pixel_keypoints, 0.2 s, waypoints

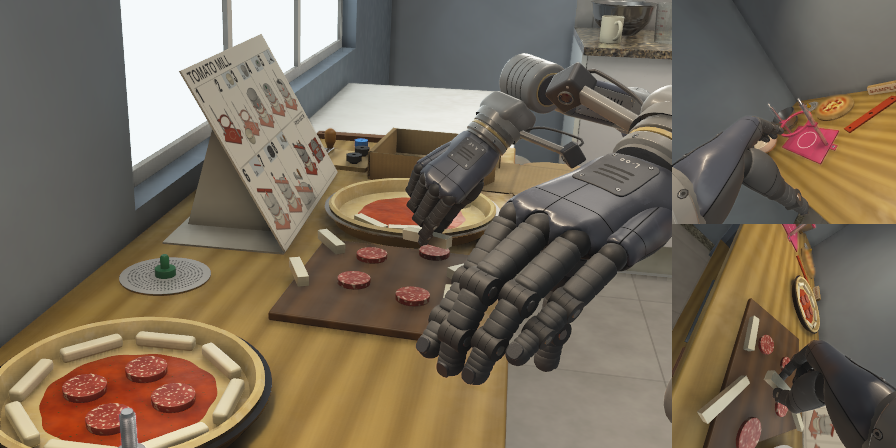R 127 12 1090, -33 75 57, -63 27 -73, 3, tips 15 34 125, 16 61 126, 6 43 73, -10 40 64, -21 39 58. L 98 74 486, -38 91 15, 68 17 71, 96, tips 15 12 123, 21 -106 124, 4 -106 125, -13 -107 122, -28 -104 102. Base. Camera 1322, 2 -94 -35

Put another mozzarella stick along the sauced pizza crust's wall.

R634385525606486526597491531t500503499i500496499m500500500r500500500l500500500 L748406500 B500500500
